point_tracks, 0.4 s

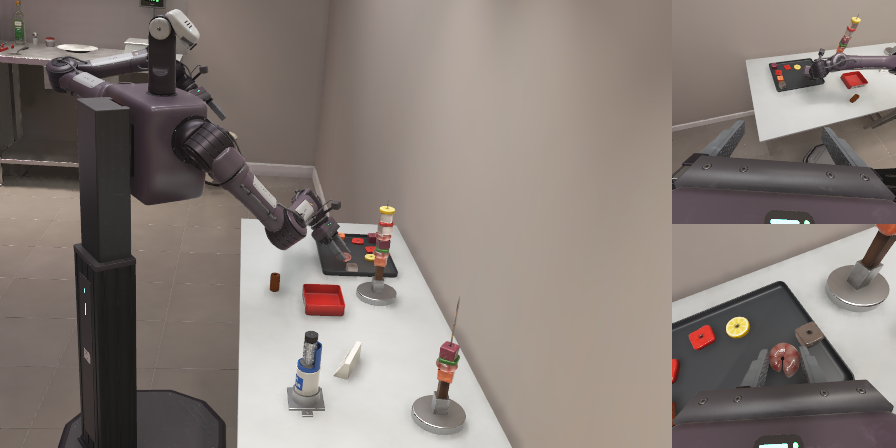R 25 97 2246, 60 79 10, -28 33 -90, 43. L -402 -347 2350, 66 74 13, -21 34 -92, 110. Base. Camera 950, 10 -93 -37
0: (320.2, 223.5, 2.234)
1: (345.4, 249.7, 2.275)
2: (340.2, 256.9, 2.218)
10: (190.1, 91.5, 2.335)
11: (207.4, 123.1, 2.291)
12: (221.7, 115.1, 2.410)
base: (0.000, 0.000, 0.000)

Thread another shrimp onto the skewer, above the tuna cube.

0: (321.4, 205.7, 2.162)
1: (347.4, 233.4, 2.201)
2: (342.5, 239.7, 2.145)
10: (190.0, 91.4, 2.335)
11: (207.2, 123.1, 2.291)
12: (221.5, 115.0, 2.410)
